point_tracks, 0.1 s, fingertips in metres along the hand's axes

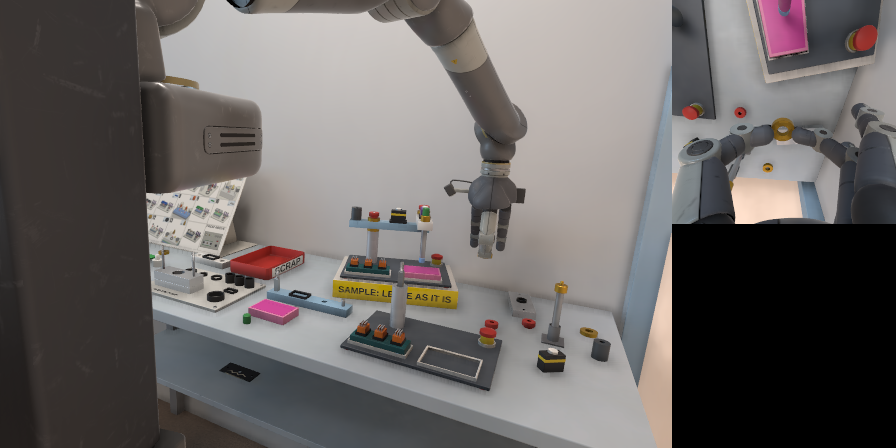R 337 65 943, -3 97 24, 38 -22 90, 21, tips 0 -25 158, 30 97 176, 0 20 161, -30 96 176. Base. Camera 385, 4 -98 -21
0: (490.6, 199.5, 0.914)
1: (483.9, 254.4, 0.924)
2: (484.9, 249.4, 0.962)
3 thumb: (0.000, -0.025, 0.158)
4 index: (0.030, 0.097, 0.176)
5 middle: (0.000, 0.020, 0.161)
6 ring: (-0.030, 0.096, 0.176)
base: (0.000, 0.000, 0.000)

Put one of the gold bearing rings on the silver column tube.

0: (489.5, 173.8, 0.896)
1: (482.7, 229.4, 0.913)
2: (483.4, 226.8, 0.937)
3 thumb: (0.000, -0.017, 0.155)
4 index: (0.030, 0.095, 0.176)
5 middle: (0.000, 0.007, 0.154)
6 ring: (-0.030, 0.095, 0.177)
